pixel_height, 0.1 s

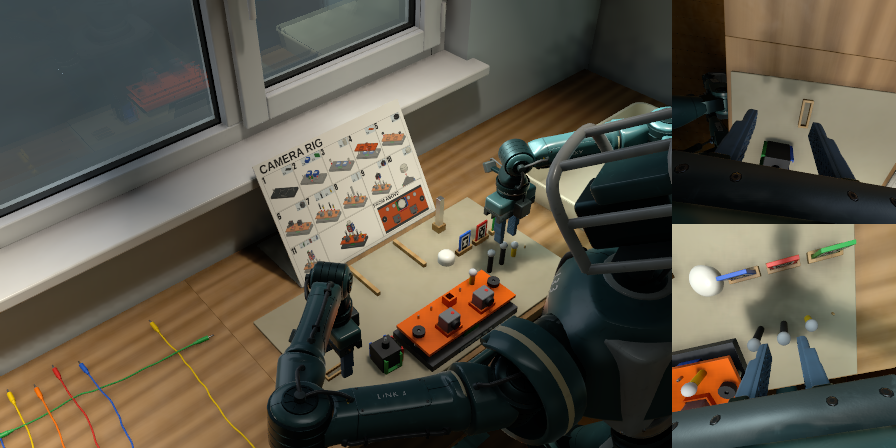R 323 1086 1198, 0 100 0, 79 0 61, 31. L -54 1072 853, 0 100 0, -53 0 85, 60. Base. Camera 1188, -3 65 76, 100 5 0

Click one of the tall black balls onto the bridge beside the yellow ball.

R504233100500500500500 L336357115 B500500500
